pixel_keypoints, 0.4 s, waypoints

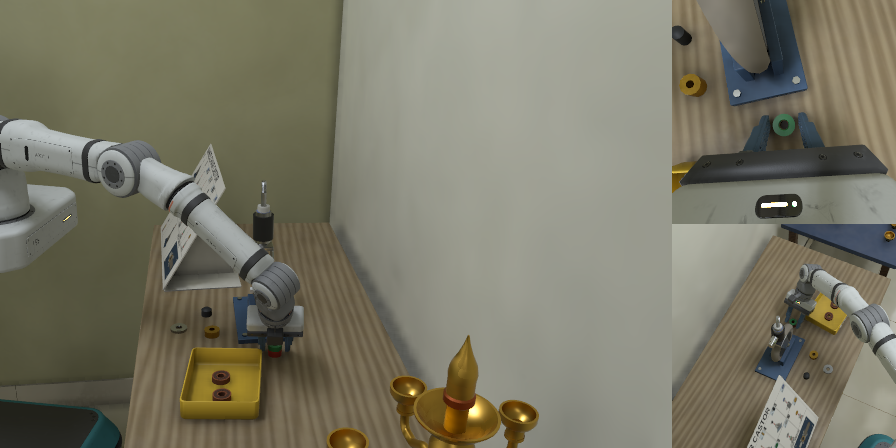R -128 254 1403, -8 63 77, 100 3 8, 41. Camera 767, 6 -93 -36

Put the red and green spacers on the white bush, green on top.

R439636501434680502443679500
